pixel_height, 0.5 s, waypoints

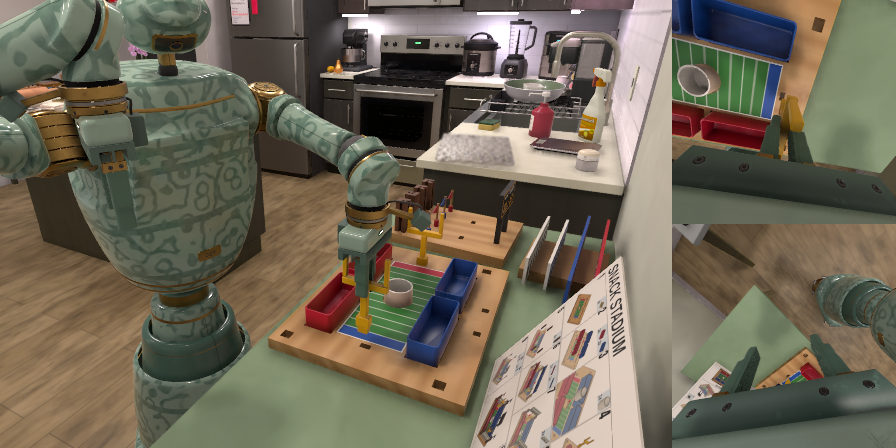R -272 219 535, 1 100 0, -53 1 85, 71. L 47 416 662, -1 100 0, -46 -1 -89, 12. Base. Camera 566, 0 41 91, 100 0 0

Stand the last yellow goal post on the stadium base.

R119207346500500500500 L363298126500500500488 B500500500
